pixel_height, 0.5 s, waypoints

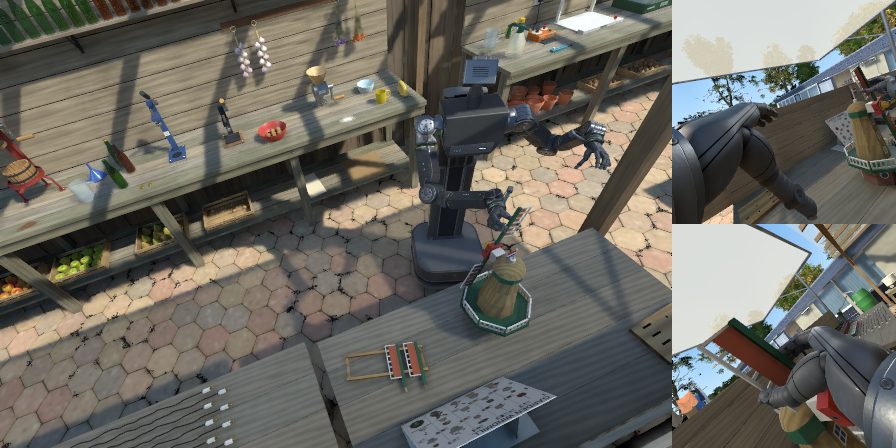R 476 957 787, 37 -8 -93, -89 -31 -33, 51, tips 17 6 105, 20 69 105, 6 69 105, -9 36 47, -19 35 43. L 860 977 1067, -47 66 -59, -5 64 76, 81, tips 13 24 95, 18 -103 96, 4 -104 97, -11 -104 94, -24 -101 75. Base. Camera 1408, -10 73 67, 99 14 0

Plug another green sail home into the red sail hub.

R516234378465500590484t497523497i499489499m499489498r500500500l500500500 L585168432500500500500 B500500500
